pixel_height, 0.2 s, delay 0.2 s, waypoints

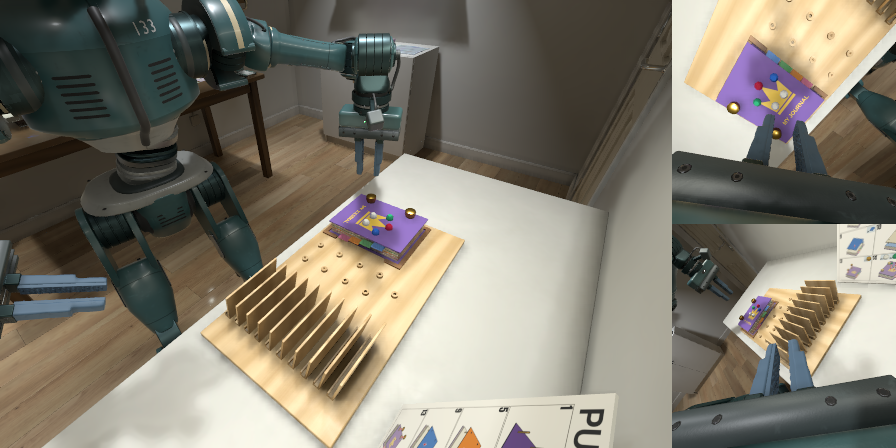R -285 286 231, 82 42 39, 21 41 -89, 12. L 59 324 576, 0 100 0, -97 0 24, 24. Base. Camera 522, -2 63 77, 100 2 0

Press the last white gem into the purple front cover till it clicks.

R092294236500501500499 L368165203501499499500 B500500500
